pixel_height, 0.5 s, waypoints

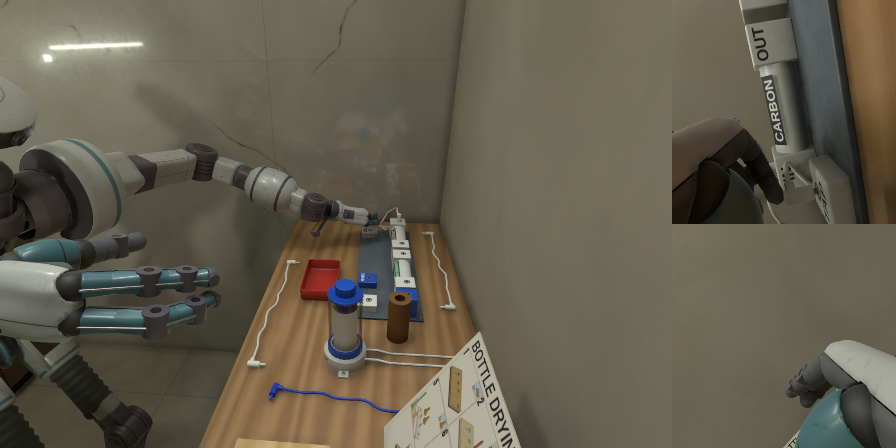R -184 213 348, 63 21 75, 76 -1 -65, 119, tips 21 -14 152, 30 130 154, 6 130 155. L 120 649 1380, 48 39 79, -87 7 49, 10, tips 24 -37 133, 26 -80 135, 9 -54 93. Base. Camera 724, 0 44 90, 100 1 0

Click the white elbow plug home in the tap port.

R157264510500500500500 L367222054500500500499t500500500i500500500m500500500 B500500500
